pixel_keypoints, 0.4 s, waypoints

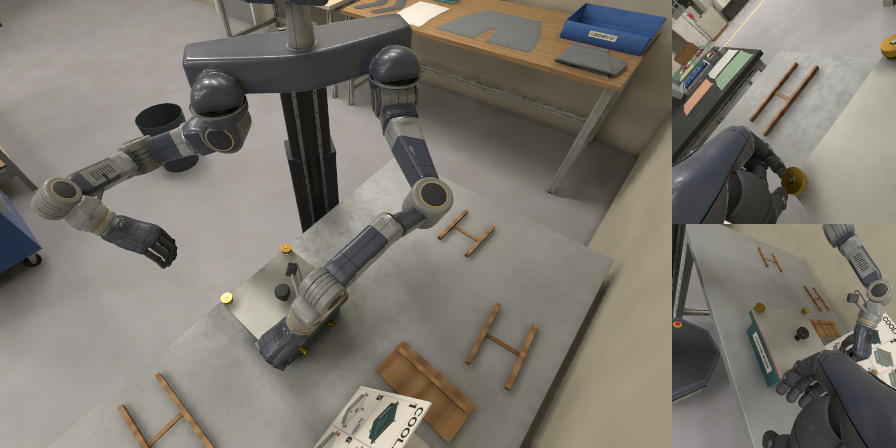R -432 72 855, 5 64 76, 100 1 -6, 40, tips 15 19 124, 21 74 126, 4 74 125, -13 75 122, -28 76 109. L -121 297 798, 6 67 74, 89 -38 27, 0, tips 6 -44 119, 15 -65 125, 6 -45 63, -10 -43 56, -22 -42 51. Base. Camera 916, -5 -65 -76

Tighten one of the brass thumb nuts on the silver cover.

R301493503310540502337541502t500500500i500499500m500500500r500500500l500500500 L433652506447682508439687509t510489496i505530488m500500500r500500500l501501501 B500500500
